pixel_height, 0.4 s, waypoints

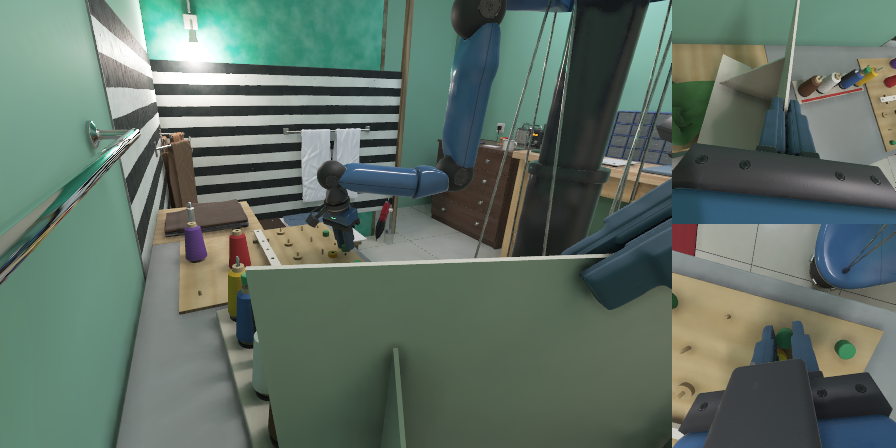R 35 401 891, 19 96 22, 75 1 -67, 21. L 152 90 168, -72 69 10, -4 -18 98, 7. Base. Camera 443, 1 36 93, 100 -2 0

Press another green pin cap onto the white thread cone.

R343240067500474500479 L603268354500500500493 B500500500
